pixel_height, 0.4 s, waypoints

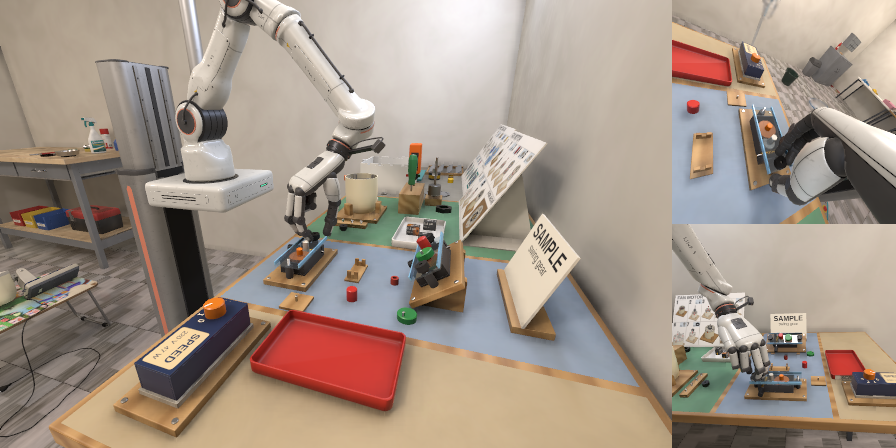R -55 276 708, 1 100 0, -88 1 -47, 29, tips 21 39 177, 33 93 178, 8 85 175, -14 58 87, -31 57 81. Base. Camera 340, -1 34 94, 100 3 0

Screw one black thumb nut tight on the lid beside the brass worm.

R314229069499412502505t500502500i500498500m501516505r500500505l501499503 B500500499
